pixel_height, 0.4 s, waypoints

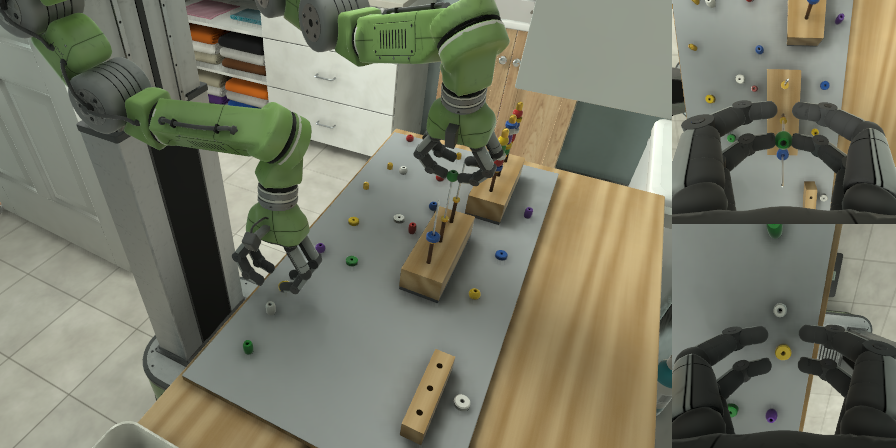R -96 601 567, -7 98 -18, -93 0 36, 27, tips 18 -22 130, 18 22 131, -18 22 130, -18 -21 130. L 194 453 672, 14 96 26, 88 0 -47, 13, tips 18 15 130, 18 -14 130, -18 -15 131, -18 15 131. Base. Camera 649, 0 64 77, 100 0 0

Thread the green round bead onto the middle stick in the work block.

R276281047500500500501t500500500i500500500m500500500r500500500 L452186165t500500500i500500500m500504499r500496499 B500500500
